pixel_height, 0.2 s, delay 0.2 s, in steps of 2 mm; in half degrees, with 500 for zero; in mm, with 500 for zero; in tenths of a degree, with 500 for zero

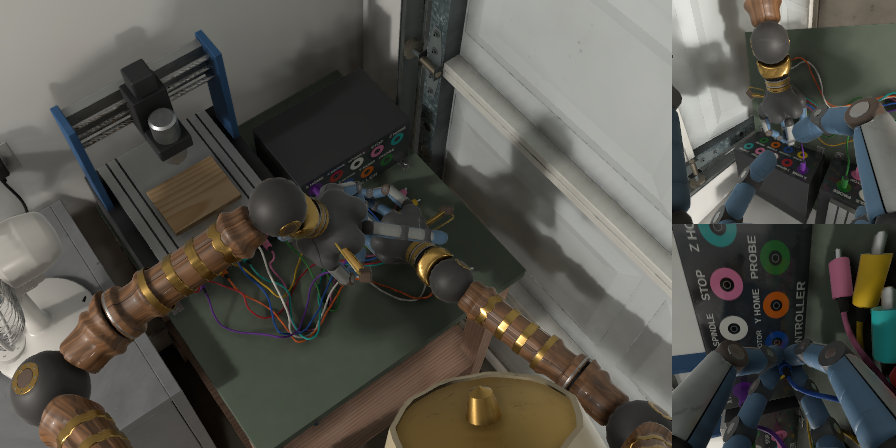R 10 1436 884, -58 24 78, -47 68 -56, 8, tips 0 -13 178, 13 -1 177, 0 14 178, -15 0 179. L 9 1201 667, 42 86 30, -9 37 -93, 31, tips 0 25 163, 143 0 160, 0 -25 163, -146 0 157. Base. Camera 2301, -3 87 50, 100 3 0

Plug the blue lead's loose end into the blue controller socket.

R353191432499494501492t500520487i473500481m500470480r530500479 L362236550500500500501t500500500i504500496m500500501r500500500 B500500499
